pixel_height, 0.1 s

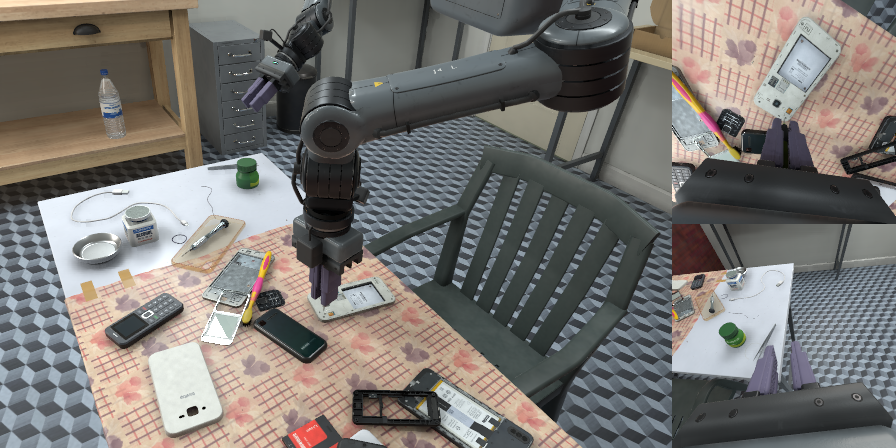R -177 459 1180, -58 58 -58, -71 0 71, 22. L 10 522 587, 0 100 0, 73 0 -68, 10. Base. Camera 579, 3 56 83, 100 -5 0

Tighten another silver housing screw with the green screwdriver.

R251102120500500500500 L323292054500500500490
